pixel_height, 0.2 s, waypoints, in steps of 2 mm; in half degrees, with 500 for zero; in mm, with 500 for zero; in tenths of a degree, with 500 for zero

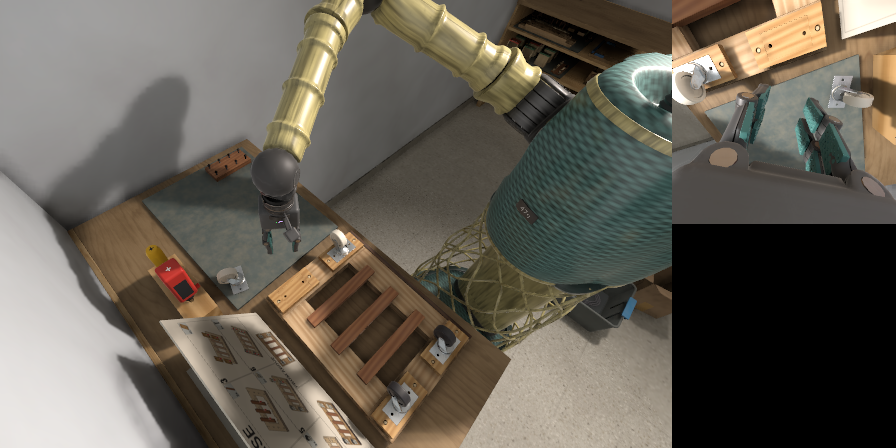R -79 648 402, -1 100 0, -99 -1 -17, 46. Base. Camera 1652, 6 81 58, 100 -8 0

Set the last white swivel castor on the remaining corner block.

R275241502500470500500 B500500500
